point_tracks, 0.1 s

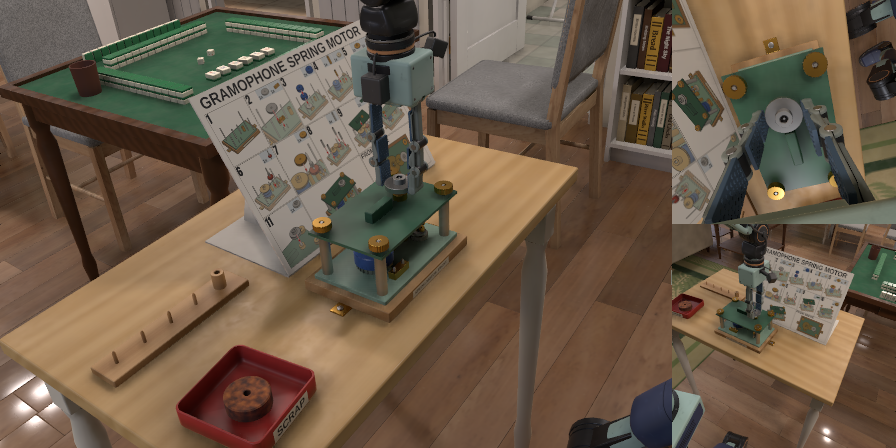R 91 -73 991, 11 84 53, 79 26 -56, 43. Camera 611, -10 -84 -53
0: (392.8, 95.1, 0.927)
1: (379.9, 168.0, 1.008)
2: (416.2, 177.4, 0.973)

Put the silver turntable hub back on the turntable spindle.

0: (392.8, 98.6, 0.929)
1: (382.0, 171.6, 1.009)
2: (413.8, 179.9, 0.978)
